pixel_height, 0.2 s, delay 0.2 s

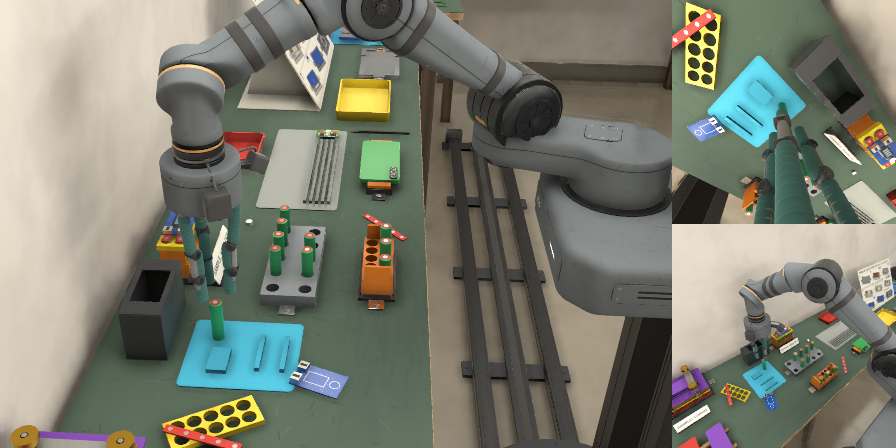R -168 660 881, 0 100 1, -100 0 9, 30. Base. Camera 762, 0 54 84, 100 0 0

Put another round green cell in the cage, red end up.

R212283100499500501500 B500500500
